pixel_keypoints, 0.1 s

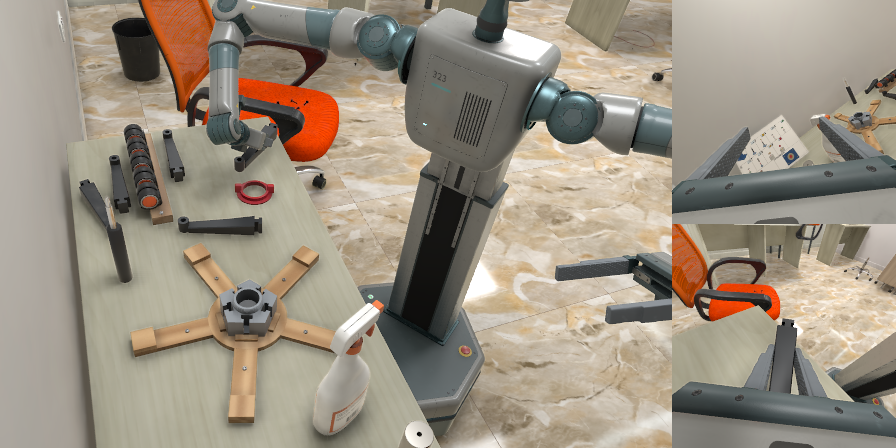R -216 -245 1707, 25 -3 97, 91 33 -23, 35. L 372 100 859, -99 9 -12, -15 -33 93, 128. Base. Camera 1092, 9 -72 -68

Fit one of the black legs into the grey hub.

R401378477421386474426390476 L823587500723569500778635500 B500500500
